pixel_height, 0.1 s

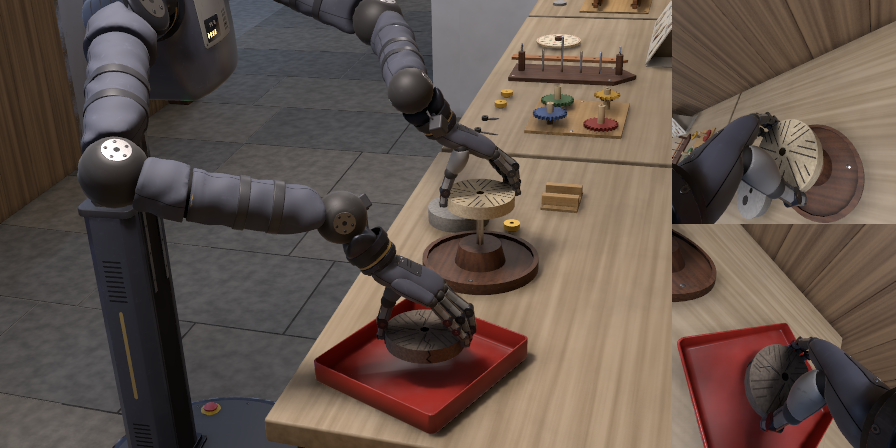R 73 799 1256, 0 100 0, 99 0 -10, 96, tips 15 -9 123, 21 115 119, 4 114 120, -12 111 120, -28 108 100. L 191 724 1553, 0 100 0, -98 0 -17, 96, tips 14 8 123, 21 -116 118, 4 -115 120, -13 -110 120, -28 -107 100. Camera 859, -3 44 90, 100 6 0

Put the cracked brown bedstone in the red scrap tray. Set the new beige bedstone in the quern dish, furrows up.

R420338049500500500497t501542500i498470507m502486502r500500500l500500500 L474199128500500500498t501450498i499530507m502519503r501507502l500499499
